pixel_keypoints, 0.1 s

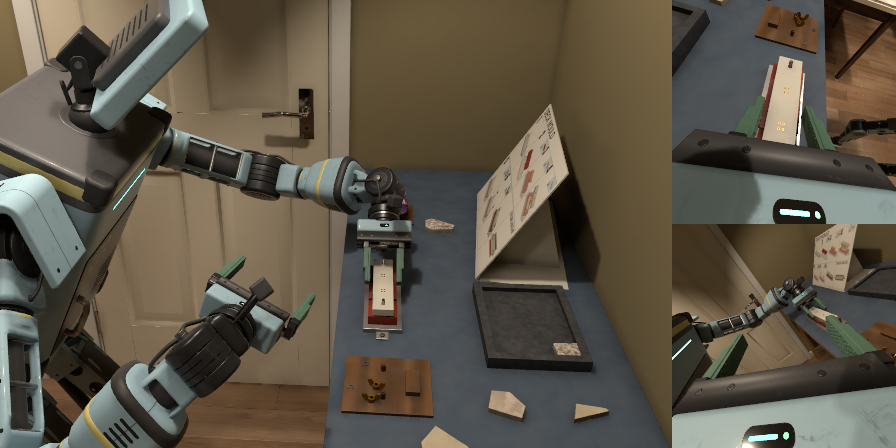R -94 89 1040, 34 -39 86, 87 46 -14, 110. L 95 109 1394, -5 89 -44, -100 -3 5, 52. Base. Camera 1662, 0 -88 -48

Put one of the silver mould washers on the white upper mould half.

R400647500 L546480490528560489564561490 B500500500
